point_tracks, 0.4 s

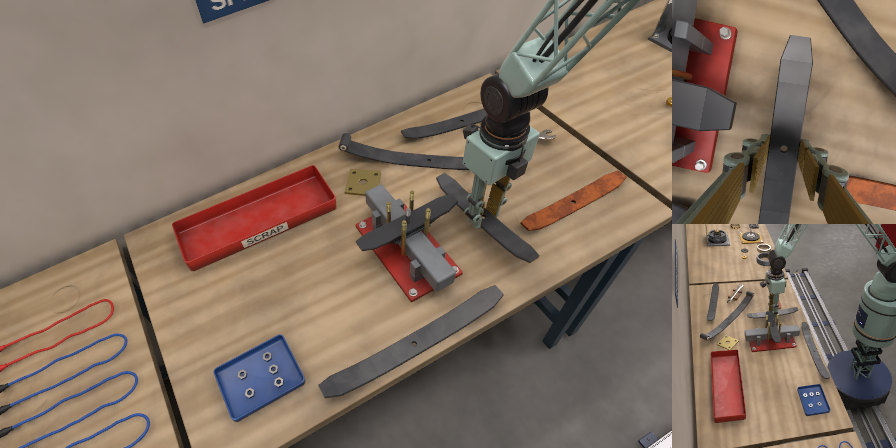R 346 -28 1113, 9 60 79, 84 -48 27, 44. Base. Camera 960, -9 -60 -79
0: (492.0, 175.8, 1.018)
1: (472.9, 217.5, 1.104)
2: (493.7, 204.5, 1.122)
base: (0.000, 0.000, 0.000)

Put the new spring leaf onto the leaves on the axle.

0: (496.6, 156.1, 0.973)
1: (477.9, 200.2, 1.060)
2: (496.3, 189.0, 1.075)
